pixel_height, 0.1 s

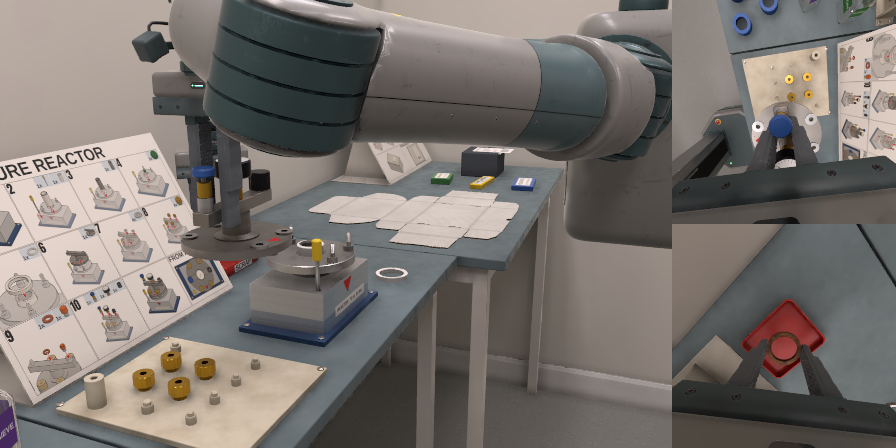R -229 353 1207, 1 100 0, 97 -1 25, 56. L -141 197 761, 0 100 0, -91 0 41, 22. Base. Camera 414, 0 27 96, 100 2 0

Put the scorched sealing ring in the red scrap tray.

R217243045500501501490 L219210221501500499479 B500500500
